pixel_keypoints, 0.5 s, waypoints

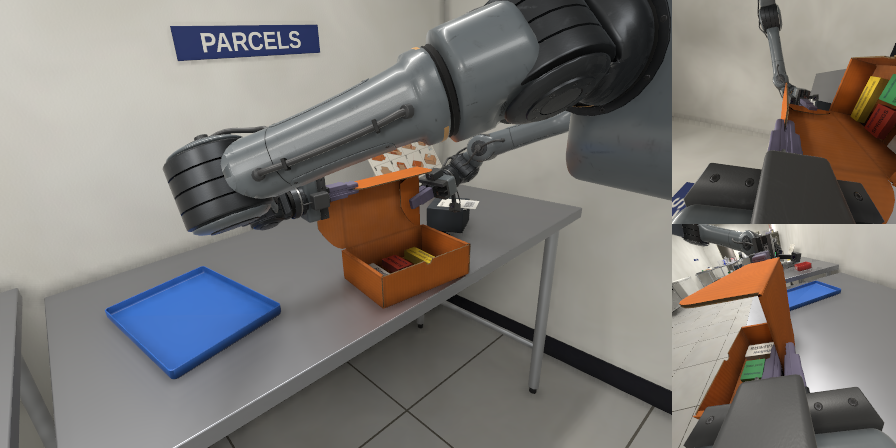R 201 -58 1024, -79 49 -38, -54 -23 81, 8. L 34 -82 875, 87 -26 41, 11 93 34, 2. Base. Camera 490, -9 -93 -36

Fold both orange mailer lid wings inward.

R605436500577466503572464497 L465481527510465529512461524 B500500500
